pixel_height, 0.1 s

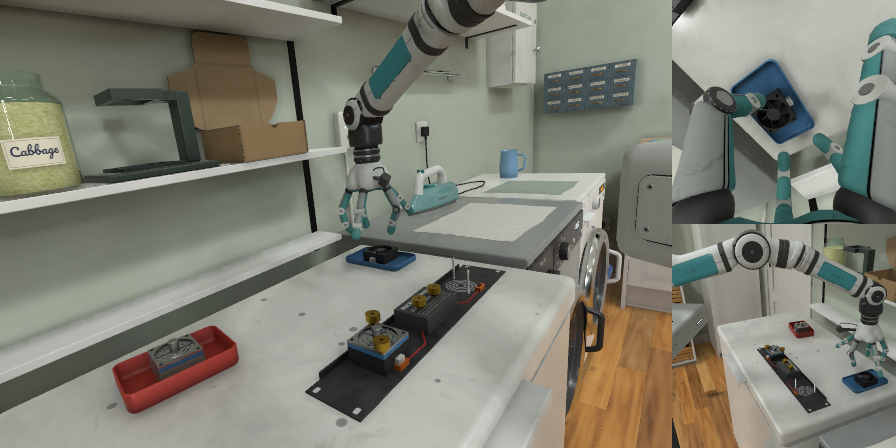R 61 223 837, -1 100 -1, -77 0 63, 79, tips 0 -47 146, 113 -36 130, 28 38 146, -28 38 146, -113 -37 129. Base. Camera 313, -3 24 97, 99 11 0

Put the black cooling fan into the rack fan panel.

R377228080500505499501t500499500i500500500m501500500r499500500l501501500 B500500500
